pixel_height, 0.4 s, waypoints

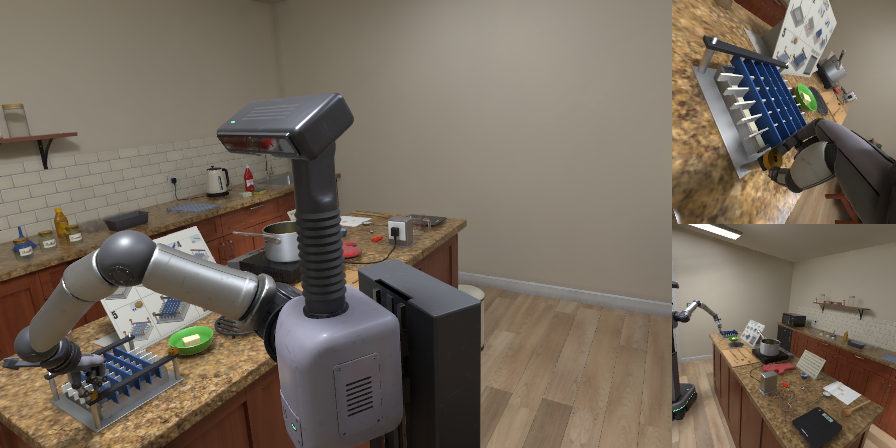R -570 564 865, 1 100 0, 26 0 97, 7, tips 8 26 103, 13 54 105, 6 38 53, -9 36 46. Base. Camera 657, -2 26 97, 100 8 0

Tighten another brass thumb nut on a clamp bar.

R090392093500500500493t512516495i502486495m500500500r500500500 B500500500
